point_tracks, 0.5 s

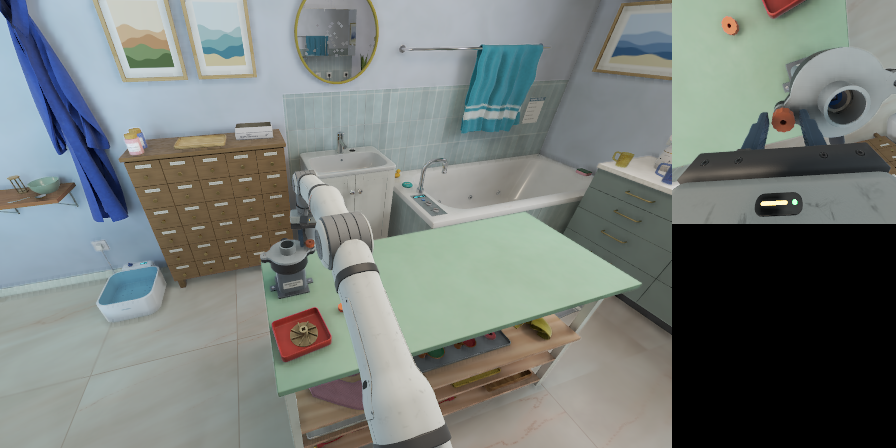R -89 63 983, 0 83 55, -100 4 -6, 42. Camera 1598, 0 -83 -55
0: (306.7, 211.3, 0.917)
1: (317.9, 241.1, 0.984)
2: (299.6, 241.9, 0.981)

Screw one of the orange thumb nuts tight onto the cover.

0: (307.0, 211.5, 0.916)
1: (315.6, 241.4, 0.984)
2: (302.4, 242.0, 0.981)
